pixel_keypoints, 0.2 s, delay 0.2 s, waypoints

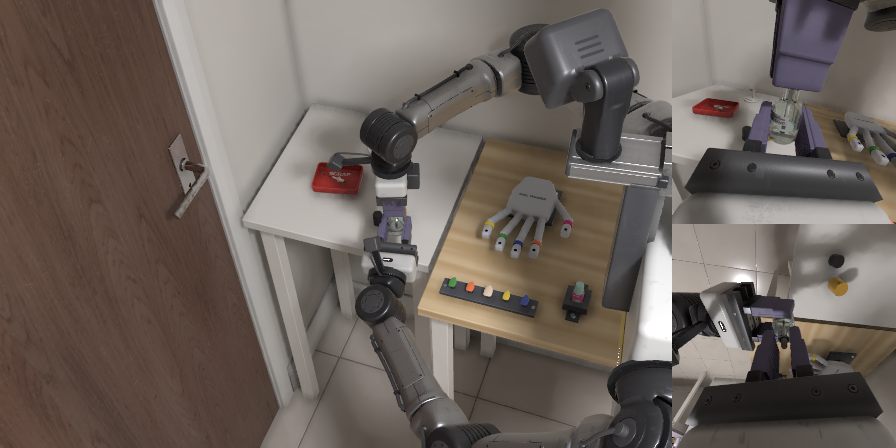R 105 -34 1589, 11 65 75, 8 -76 64, 17. L 112 2 1633, 19 -87 46, 97 10 -22, 31. Base. Camera 2131, -11 -65 -75

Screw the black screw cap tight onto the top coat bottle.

R550384494554475489555437499 L549587500565501502554499498 B500500500
